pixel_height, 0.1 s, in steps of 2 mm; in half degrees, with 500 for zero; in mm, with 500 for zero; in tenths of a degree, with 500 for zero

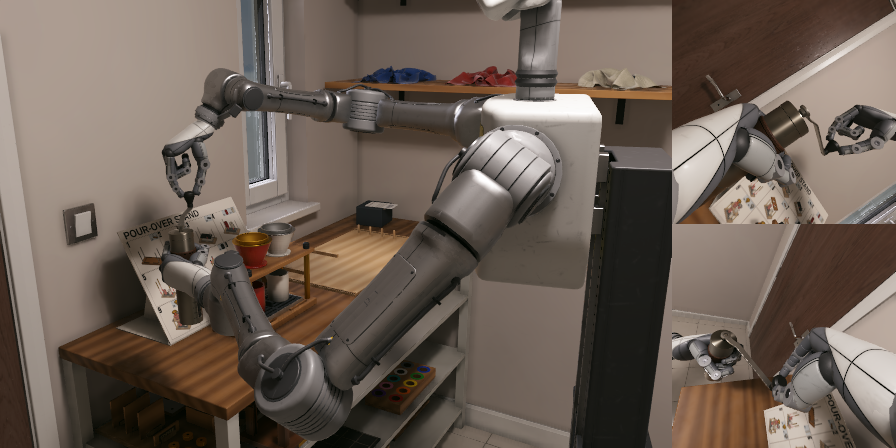R -316 302 1338, 6 100 -4, -92 4 -38, 6, tips 16 36 133, 16 68 135, 8 49 68, -11 46 60. L -304 401 1261, -3 -16 99, 99 10 5, 0, tips 18 -41 121, 22 -46 100, 6 -33 91, -9 -28 80. Base. Camera 1564, 0 27 96, 100 1 0

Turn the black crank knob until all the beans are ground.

R188191629500500498494t504517494i503483495m500500500r500499501 L187244581500499499500t509456478i499498457m499489466r500483471 B500500500
